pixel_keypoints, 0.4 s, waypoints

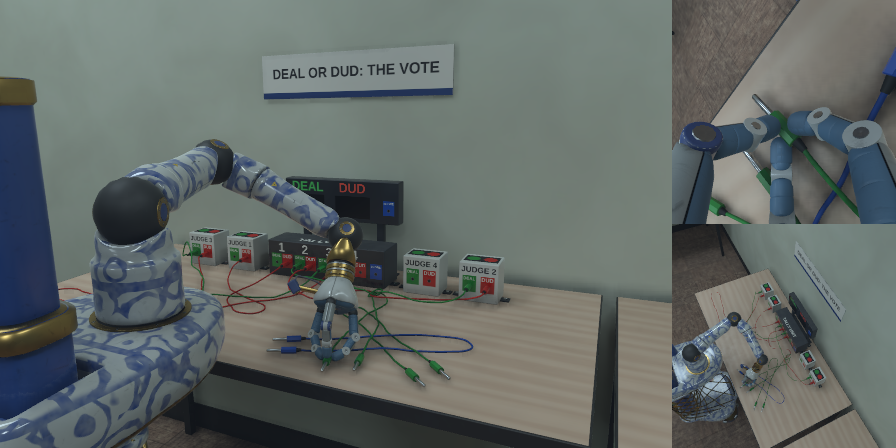R -14 247 1062, -14 89 -43, 20 45 87, 10, tips 0 -12 144, 13 5 144, -12 4 144. Base. Camera 489, -2 -98 -21

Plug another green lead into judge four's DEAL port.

R500586495490673499492676491t500501499i490498496m510498496 B500500500
